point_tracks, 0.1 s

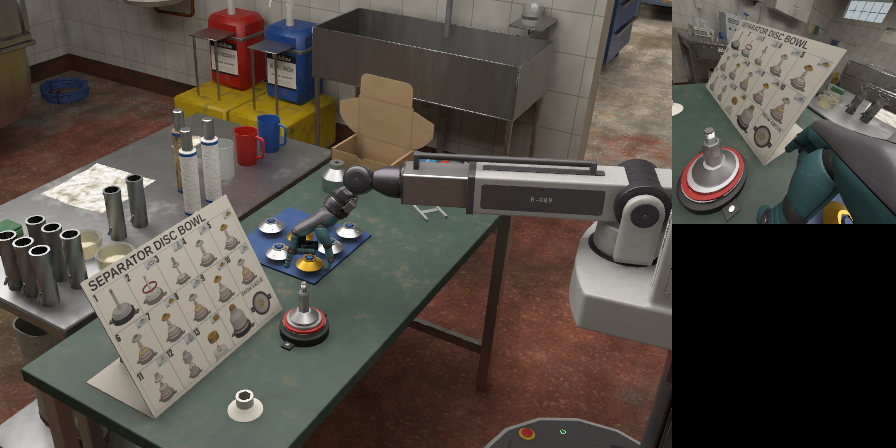R -67 94 1750, -4 99 14, -100 -5 6, 49, tips 15 1 122, 15 94 121, 6 36 87, -8 31 78, -18 32 71. Base. Camera 1077, 1 -86 -51
0: (307.9, 212.1, 1.733)
1: (320.8, 264.4, 1.748)
2: (291.2, 262.8, 1.752)
3: (0.015, 0.001, 0.122)
4: (0.015, 0.094, 0.121)
5: (0.006, 0.036, 0.087)
6: (-0.008, 0.031, 0.078)
7: (-0.018, 0.032, 0.071)
base: (0.000, 0.000, 0.000)

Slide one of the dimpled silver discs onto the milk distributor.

0: (302.9, 205.1, 1.783)
1: (316.0, 255.8, 1.799)
2: (286.9, 254.5, 1.802)
7: (-0.018, 0.032, 0.070)
